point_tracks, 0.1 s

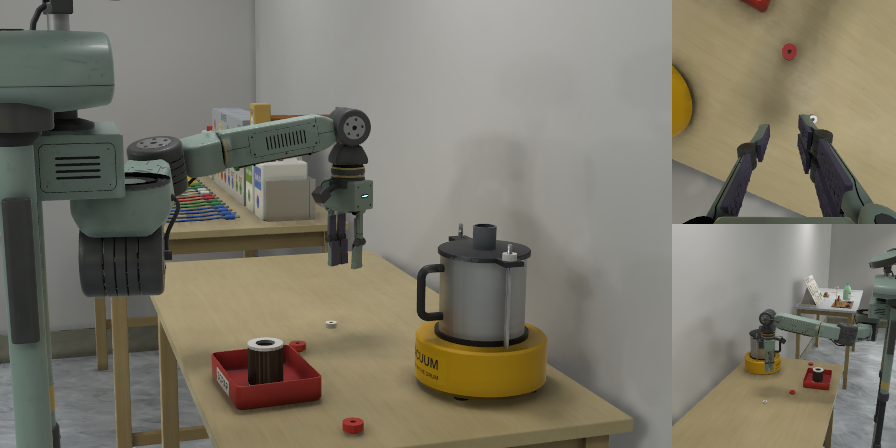R 21 62 1823, 0 98 17, -72 -12 68, 36. Base. Camera 557, 0 -98 -19
0: (346.8, 192.9, 1.802)
1: (357.2, 258.2, 1.804)
2: (335.7, 253.8, 1.842)
base: (0.000, 0.000, 0.000)

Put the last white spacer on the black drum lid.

0: (336.4, 206.1, 1.849)
1: (347.2, 269.5, 1.854)
2: (325.3, 265.1, 1.889)
